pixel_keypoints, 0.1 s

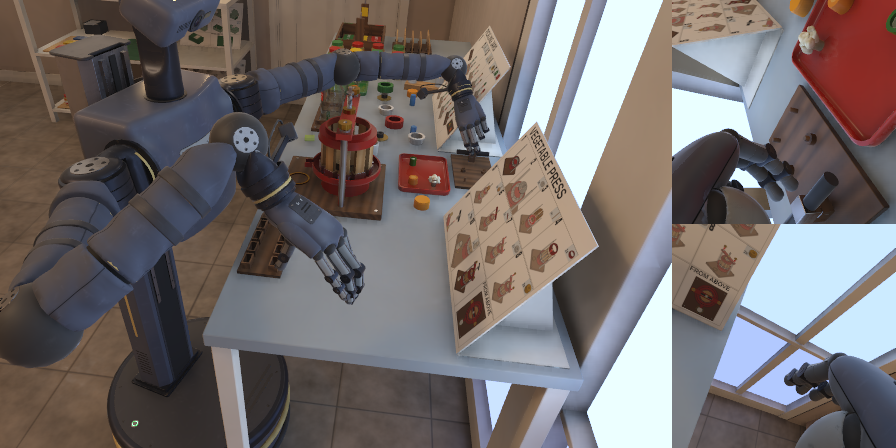R -27 72 724, -4 81 59, 93 25 -28, 96, tips 15 -12 123, 21 106 124, 4 106 125, -13 107 122, -28 104 102. L 386 -218 1405, 43 76 49, 11 -58 81, 28, tips 15 -25 124, 24 -69 125, 6 -69 125, -10 -40 66, -21 -40 59. Base. Camera 689, 4 -81 -59

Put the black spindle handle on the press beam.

R482471500 L621335505633384503635394508t501500500i500502500m500502500r500500500l500500500 B500500500
